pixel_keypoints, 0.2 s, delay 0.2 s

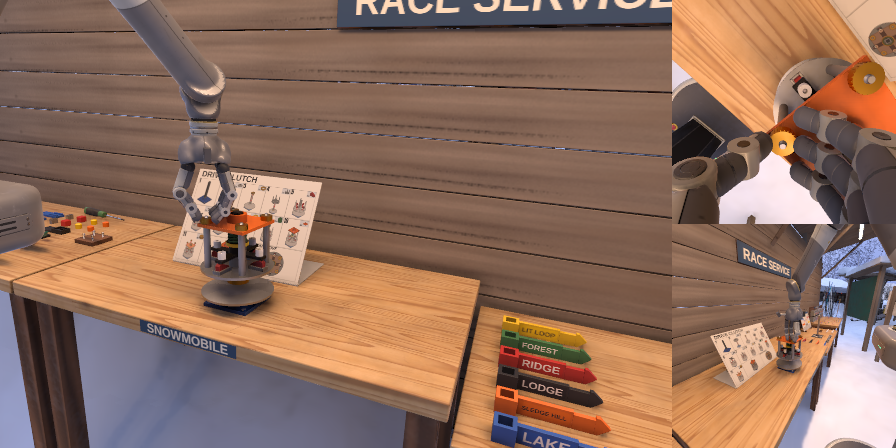R -298 -29 1024, -5 96 27, 93 -5 36, 19, tips 0 -23 177, 30 17 178, 0 19 179, -30 18 178. Base. Camera 496, 5 -96 -27

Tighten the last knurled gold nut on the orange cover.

R369405500367481512374484486t500505498i500500500m500494498r500501501 B500500500
